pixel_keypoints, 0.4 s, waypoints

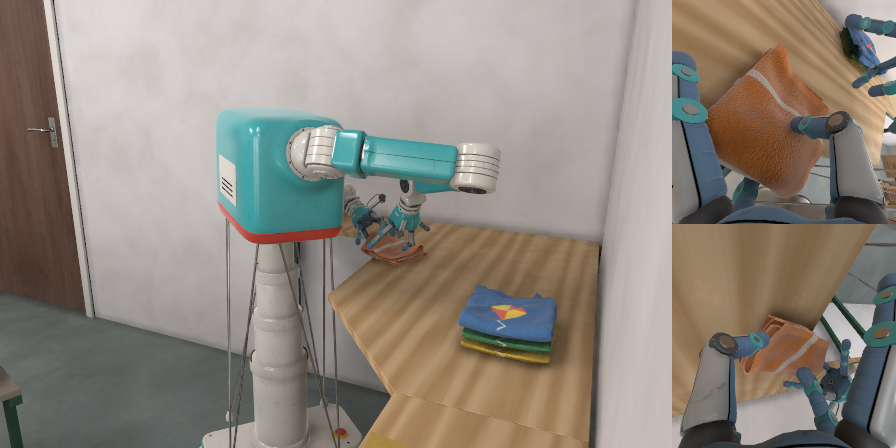R 176 45 1551, -13 70 70, -46 -67 58, 43, tips 0 -28 123, 96 0 108, 0 28 123, -96 0 109. L 142 44 1716, 57 67 -48, 33 -72 -61, 19, tips 0 18 119, 94 0 111, 0 -15 118, -94 0 111. Base. Camera 564, 0 -96 -28

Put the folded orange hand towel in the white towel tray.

R571477500566532502556513498t500500500i500500500m500500500r500500500 L522482500548510497541530504t500509504i503500498m500489505r498500498 B500500500
